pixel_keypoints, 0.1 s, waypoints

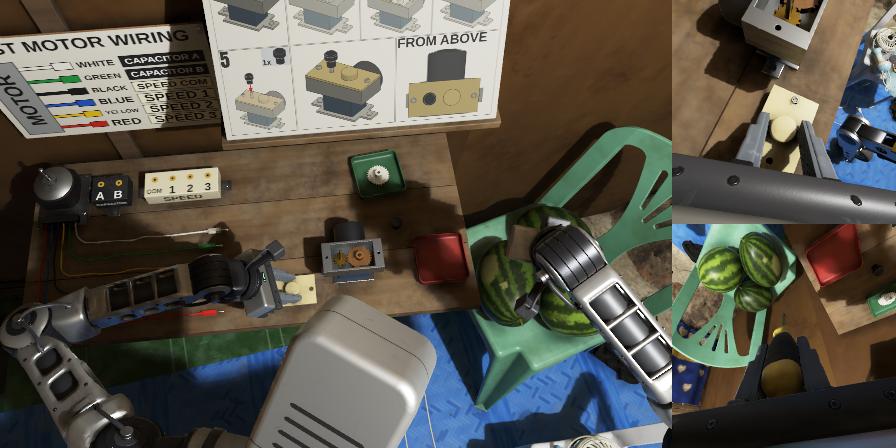R 311 31 900, 15 -4 99, -97 -21 14, 29. L -85 121 1096, 55 18 82, 30 87 -39, 33. Base. Camera 1860, 0 -41 -91

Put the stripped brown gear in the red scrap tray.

R715537500710531500685523499 L412585499458613499451575499 B500500500
